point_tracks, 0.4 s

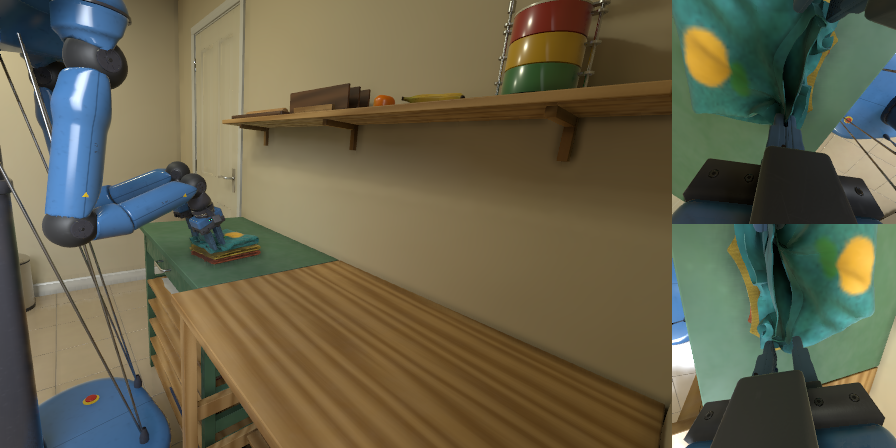R -409 66 1076, 11 82 57, 55 -53 65, 24. L -515 30 1153, 12 92 36, -57 36 -74, 4. Base. Camera 397, 8 -98 -21
0: (204.1, 213.1, 1.008)
1: (211.0, 245.9, 1.061)
2: (221.1, 238.7, 1.090)
10: (185.9, 200.1, 1.109)
11: (192.4, 232.3, 1.144)
12: (198.1, 229.9, 1.161)
base: (0.000, 0.000, 0.000)

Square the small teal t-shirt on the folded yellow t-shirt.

0: (196.4, 211.5, 0.987)
1: (207.0, 243.2, 1.050)
2: (215.4, 236.4, 1.072)
10: (185.9, 200.1, 1.109)
11: (192.9, 232.1, 1.145)
12: (197.7, 230.1, 1.160)
